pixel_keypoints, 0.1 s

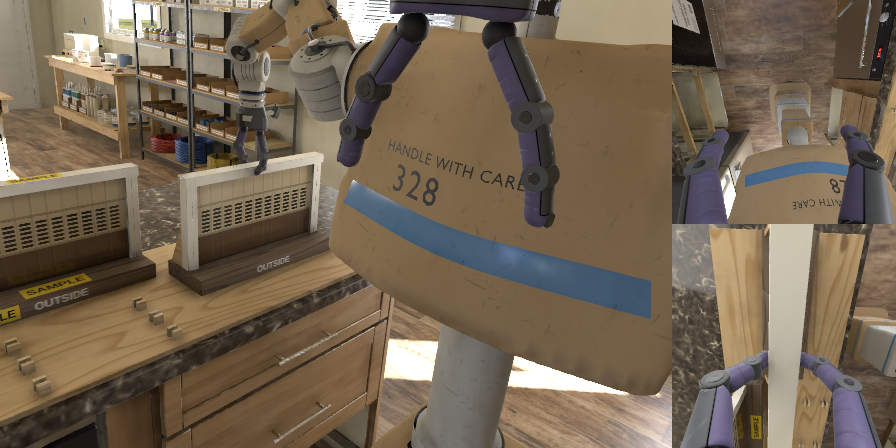R -202 -136 1254, -7 91 40, 73 32 -61, 26, tips 0 -21 145, 0 22 145. L 64 -34 348, -7 93 37, -72 -30 62, 126, tips 0 75 146, 0 -74 147. Base. Camera 614, 8 -93 -37

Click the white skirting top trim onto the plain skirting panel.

R416348503411418499419424506t500532483i500454471 L624133500515386500700467500 B500500500
